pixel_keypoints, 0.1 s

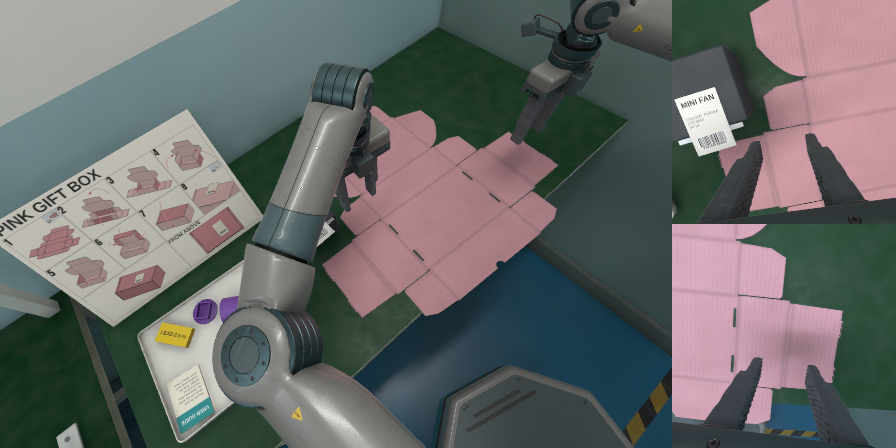R 424 -206 705, 10 50 86, 83 -51 21, 52. L 46 -57 658, 14 46 88, 83 -54 15, 52. Base. Camera 1441, -12 -48 -87

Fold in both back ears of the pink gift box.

R681280566648360555669340558 L507415544529450536503478540 B500500500
